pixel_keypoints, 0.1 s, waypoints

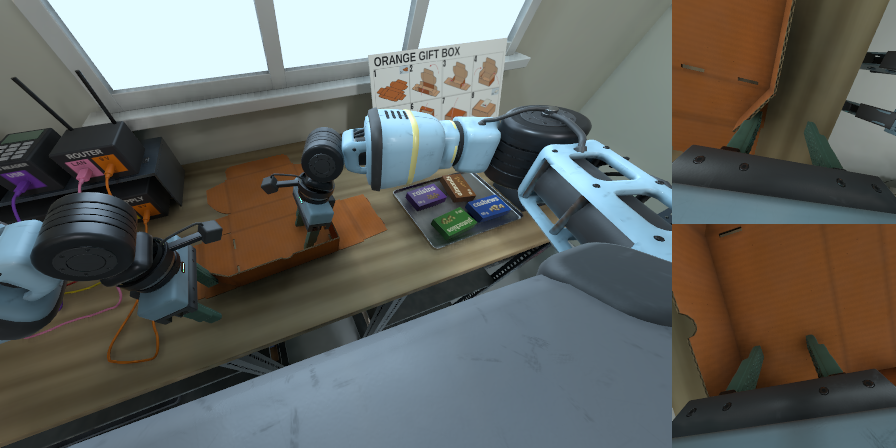R -74 21 525, -26 66 70, -37 -74 56, 60. L -224 133 402, 15 58 80, 39 71 -59, 60. Base. Head -18 53. Camera 449, 0 -60 -80

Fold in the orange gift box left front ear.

R477458515473537508462495515 L337548541386625526383565532 B500500500 E505499
